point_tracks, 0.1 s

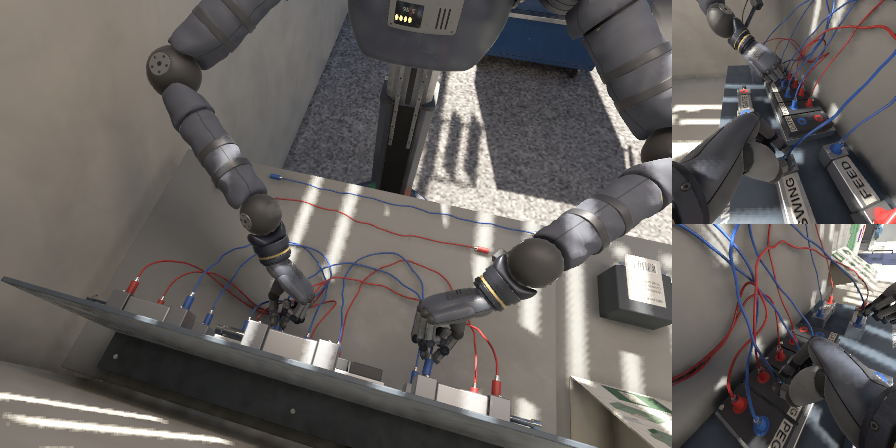R -105 191 738, -36 91 22, 93 34 13, 0, tips 15 33 125, 17 51 125, 6 43 72, -10 40 64, -21 39 57. L 156 215 628, -21 95 22, 96 24 -15, 0, tips 15 -35 124, 16 -53 126, 6 -43 71, -10 -40 63, -21 -39 57. Base. Camera 848, -1 -48 -88
0: (301.8, 266.7, 0.711)
1: (276.1, 319.4, 0.736)
2: (285.8, 322.5, 0.739)
3: (0.015, 0.033, 0.125)
4: (0.017, 0.051, 0.125)
5: (0.006, 0.043, 0.072)
6: (-0.010, 0.040, 0.064)
7: (-0.021, 0.039, 0.057)
10: (448.1, 286.2, 0.602)
11: (434.5, 354.1, 0.627)
12: (422.6, 350.6, 0.630)
13: (0.015, -0.035, 0.124)
14: (0.016, -0.053, 0.126)
15: (0.006, -0.043, 0.071)
16: (-0.010, -0.040, 0.063)
17: (-0.021, -0.039, 0.057)
base: (0.000, 0.000, 0.000)

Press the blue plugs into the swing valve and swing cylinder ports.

0: (298.2, 269.8, 0.706)
1: (273.5, 323.3, 0.730)
2: (283.4, 326.2, 0.733)
3: (0.016, 0.047, 0.121)
4: (0.018, 0.041, 0.122)
5: (0.006, 0.043, 0.069)
6: (-0.010, 0.040, 0.061)
7: (-0.020, 0.039, 0.056)
10: (449.1, 291.5, 0.598)
11: (434.0, 359.5, 0.623)
12: (422.0, 355.7, 0.626)
13: (0.016, -0.044, 0.122)
14: (0.018, -0.043, 0.122)
15: (0.006, -0.043, 0.068)
16: (-0.010, -0.040, 0.060)
17: (-0.020, -0.039, 0.055)
